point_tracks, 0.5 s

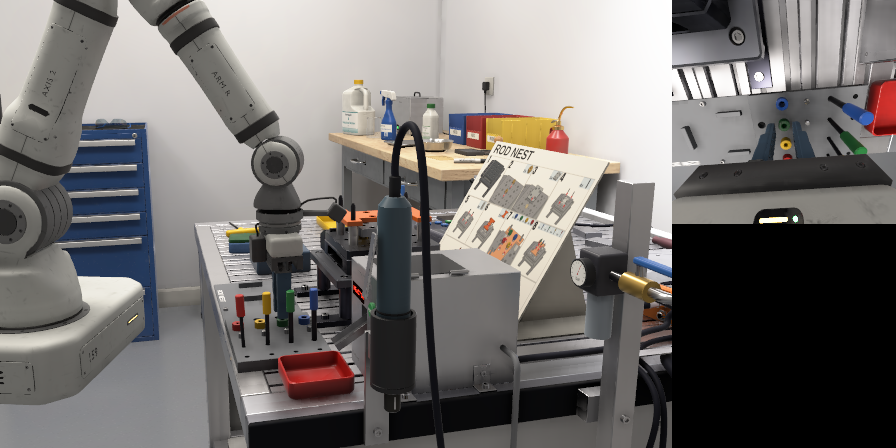R -82 127 1057, 1 98 21, 25 20 -95, 24. Camera 1190, -1 -98 -21
0: (279.1, 229.4, 1.032)
1: (278.9, 301.5, 1.078)
2: (283.8, 310.6, 1.036)

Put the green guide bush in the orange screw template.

0: (279.6, 238.5, 1.034)
1: (279.3, 310.0, 1.081)
2: (284.2, 319.4, 1.039)
